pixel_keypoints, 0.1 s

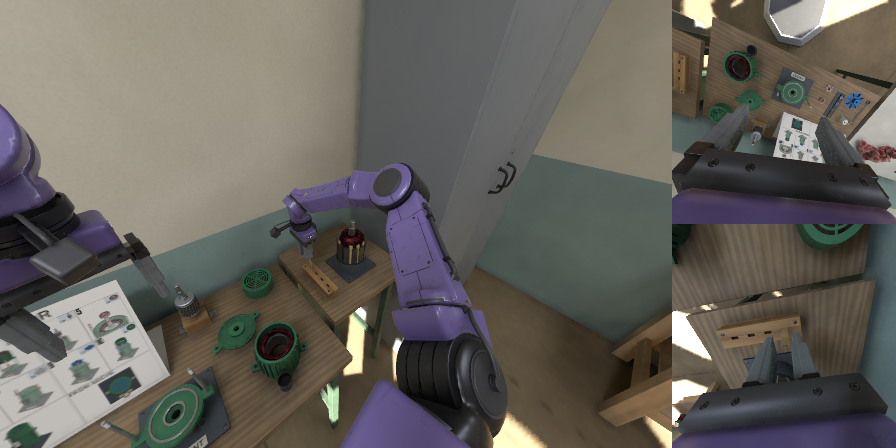R -106 105 797, 3 80 60, -63 -45 63, 24. L -279 111 279, 0 81 58, -63 45 -63, 94. Base. Camera 669, 0 -81 -58

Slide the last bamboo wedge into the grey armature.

R465504502473548502466539502 L202520500 B500500500
